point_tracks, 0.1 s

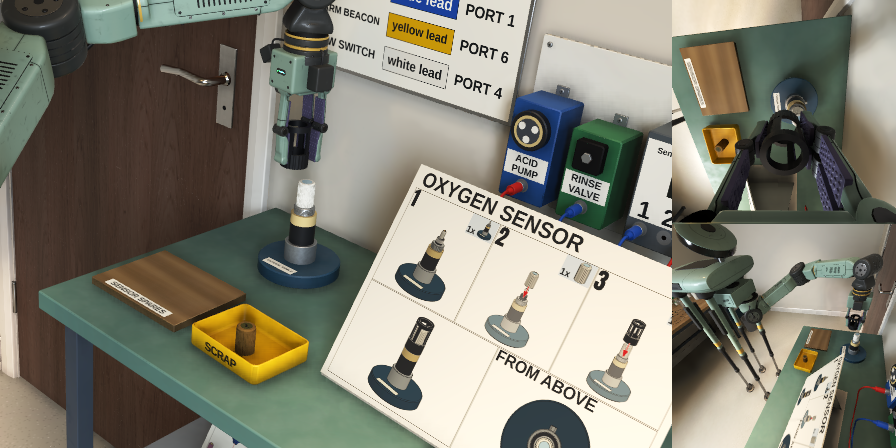R -60 -112 1394, -11 91 40, 71 -20 67, 40. Base. Camera 688, 11 -90 -41
0: (302.4, 68.2, 1.347)
1: (279.1, 150.6, 1.374)
2: (309.2, 144.5, 1.414)
base: (0.000, 0.000, 0.000)

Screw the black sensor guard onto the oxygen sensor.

0: (315.8, 75.9, 1.362)
1: (304.2, 155.4, 1.403)
2: (311.9, 151.9, 1.420)
